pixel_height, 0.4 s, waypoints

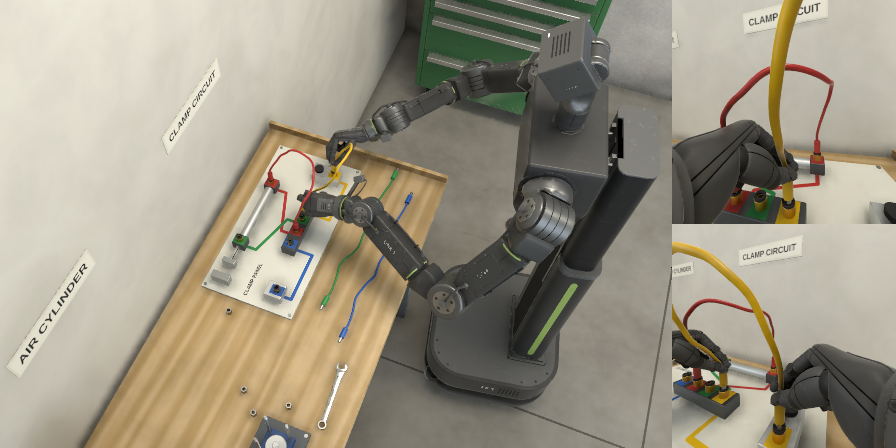R -24 1498 1118, -46 67 -58, -89 -35 30, 0, tips 12 33 106, 21 42 106, 6 46 106, -8 34 55, -18 33 50. L -96 1500 1007, -38 67 64, 92 35 19, 0, tips 13 -33 105, 20 -37 104, 6 -45 106, -8 -36 47, -18 -35 43. Base. Camera 1600, -1 85 52, 100 1 0

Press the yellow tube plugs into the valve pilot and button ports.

R332162095499501500501t504537482i494484492m498481490r500500496l502500497 L306195094501500499500t504468483i495511494m497517491r500501500l500501500 B500500500
